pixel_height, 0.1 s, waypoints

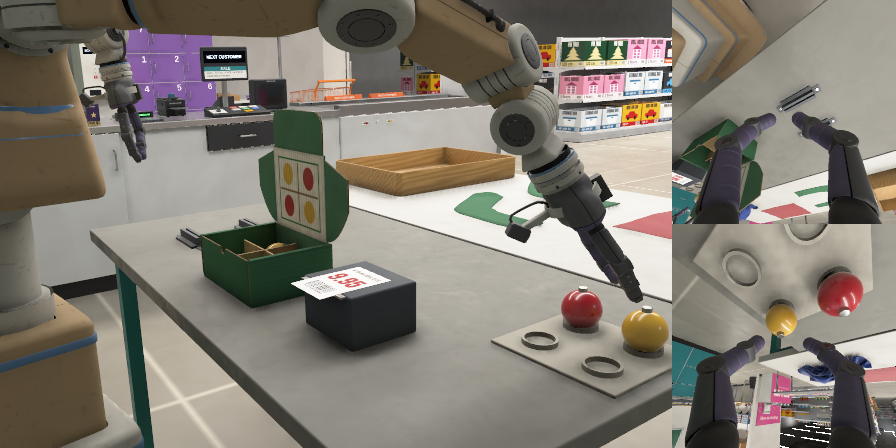R 343 263 719, 53 85 -4, 6 0 100, 45, tips 0 -31 146, 0 31 147. L -402 157 1249, 17 98 1, -4 0 100, 18, tips 0 17 146, 0 -17 147. Base. Camera 358, -1 24 97, 100 3 0

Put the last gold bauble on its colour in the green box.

R624280095500500500499t500501500i500500500 L138153201500501501501t500500500i500500500 B500500501
